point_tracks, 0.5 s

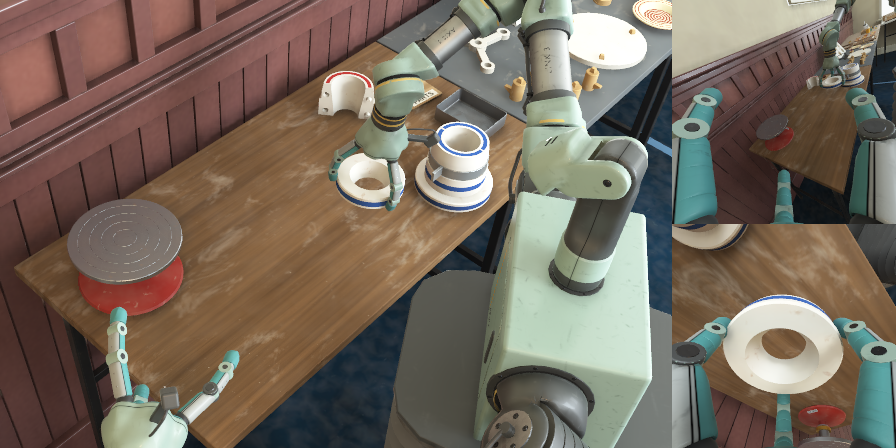R 64 -85 1620, -16 63 76, -48 62 -62, 121, tips 0 -71 148, 59 33 147, -59 34 147. L -209 163 1055, 6 -67 74, 100 1 -7, 142, tips 0 82 147, 71 -41 147, -71 -41 147. Base. Camera 1231, 6 -69 -72
0: (382.9, 131.5, 1.529)
1: (386.4, 155.6, 1.664)
2: (351.9, 200.3, 1.576)
3: (0.000, -0.071, 0.148)
4: (0.059, 0.033, 0.147)
5: (-0.059, 0.034, 0.147)
10: (139.8, 442.4, 0.966)
11: (228.8, 359.6, 1.049)
12: (97.3, 356.2, 1.061)
13: (0.000, 0.082, 0.147)
14: (0.071, -0.041, 0.147)
15: (-0.071, -0.041, 0.147)
base: (0.000, 0.000, 0.000)

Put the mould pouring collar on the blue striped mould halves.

0: (441.7, 91.0, 1.554)
1: (445.0, 121.5, 1.682)
2: (407.4, 154.9, 1.611)
3: (0.000, -0.056, 0.150)
4: (0.038, 0.022, 0.148)
5: (-0.037, 0.022, 0.149)
10: (140.0, 442.4, 0.965)
11: (228.9, 359.6, 1.049)
12: (97.3, 356.2, 1.060)
